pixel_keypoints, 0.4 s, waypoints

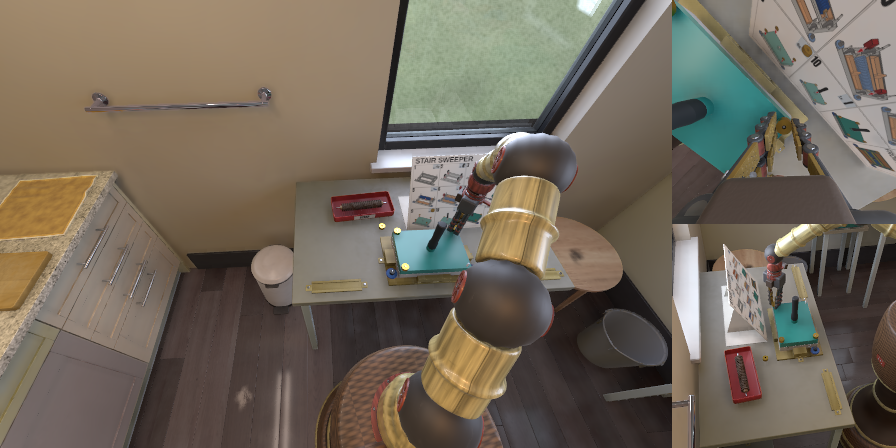R 452 8 1061, 0 60 80, 61 -64 48, 23. Base. Camera 951, 0 -60 -80

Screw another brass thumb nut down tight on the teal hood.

R630471501614503509622502492
